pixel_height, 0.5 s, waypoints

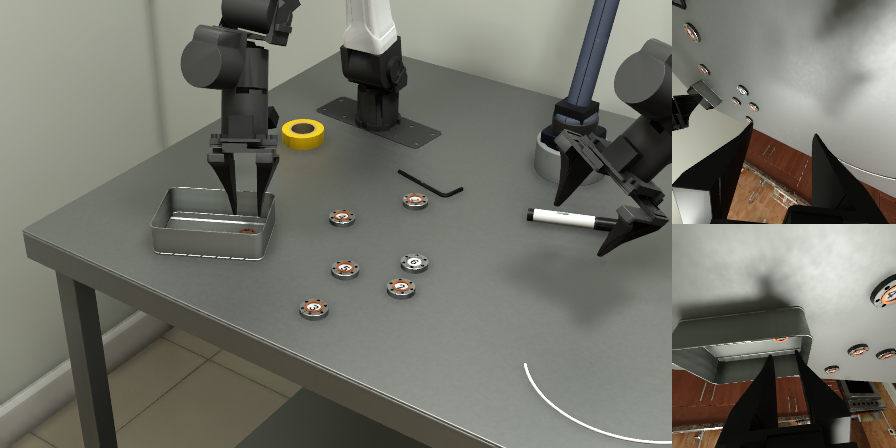R -116 729 1216, -2 88 -47, 100 1 -3, 28. L 279 673 1082, -64 77 -4, 54 40 -74, 75. Camera 771, 0 53 85, 100 0 0

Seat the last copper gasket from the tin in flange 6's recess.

R247224016 L583223098500501500500
